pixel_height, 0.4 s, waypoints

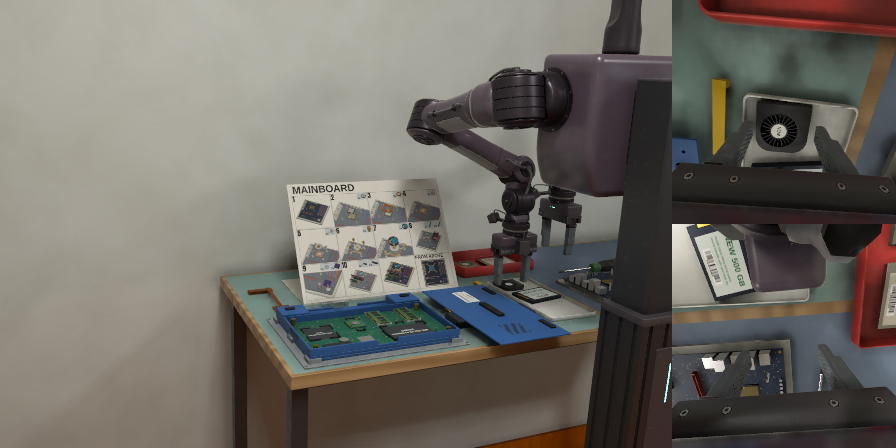R 591 468 1716, 0 100 0, -38 0 92, 76. L 468 547 1676, -1 100 0, 92 1 38, 71. Base. Camera 570, 1 24 97, 100 -2 0

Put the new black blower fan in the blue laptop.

R555245102500500500500 L509280016500500500460 B500500500
